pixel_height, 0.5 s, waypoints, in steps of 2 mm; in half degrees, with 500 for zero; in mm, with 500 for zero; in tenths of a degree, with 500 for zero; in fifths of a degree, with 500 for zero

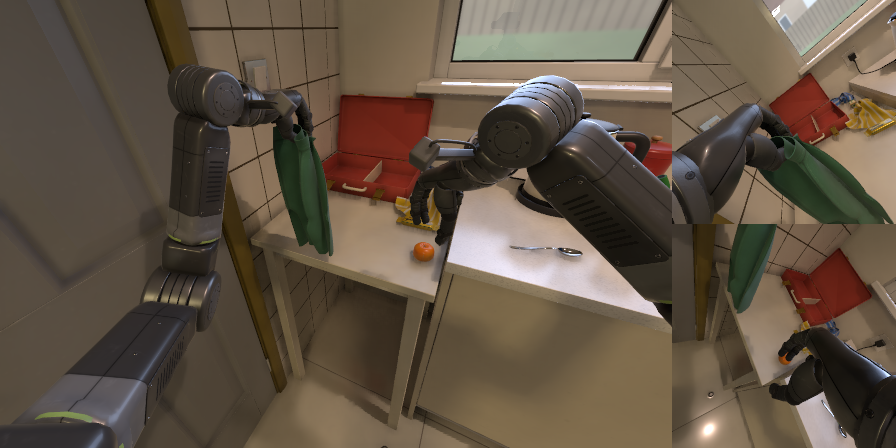R 151 276 384, 0 100 0, -24 0 97, 46, tips 15 17 124, 24 77 125, 6 78 125, -10 40 66, -21 39 60. L -76 171 563, 23 85 47, -37 52 -77, 2, tips 16 -41 122, 24 -59 125, 6 -58 124, -10 -43 56, -22 -42 51. Base. Head 21 29. Camera 1330, -2 57 82, 100 4 0

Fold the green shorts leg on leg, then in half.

R430226527500500500499t500500500i500500500m500500500l500500500 L278144577497500501498t501487495i498509497m500507497r500500500l500500500 B500500500
